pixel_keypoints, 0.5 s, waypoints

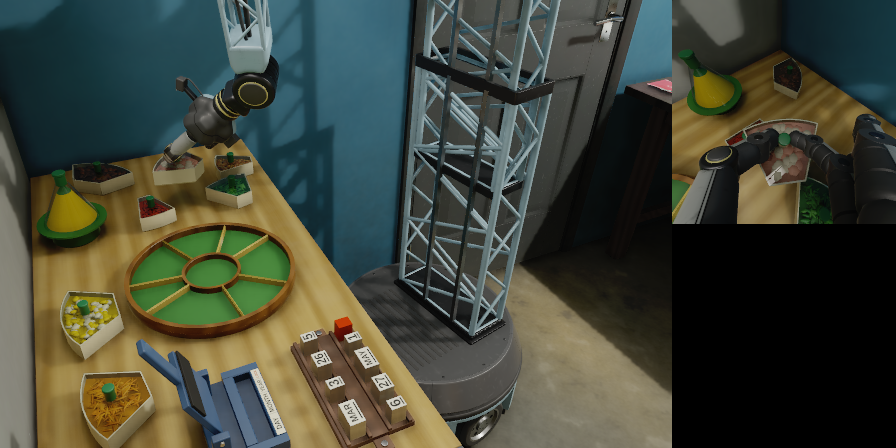R -342 -156 1243, -70 41 59, 35 -52 78, 10, tips 0 -18 175, 30 102 174, 0 16 177, -30 102 174. Camera 1525, 0 -83 -56

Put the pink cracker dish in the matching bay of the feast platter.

R361412399344440441354436430t500520491i500505496m500468484r500505496
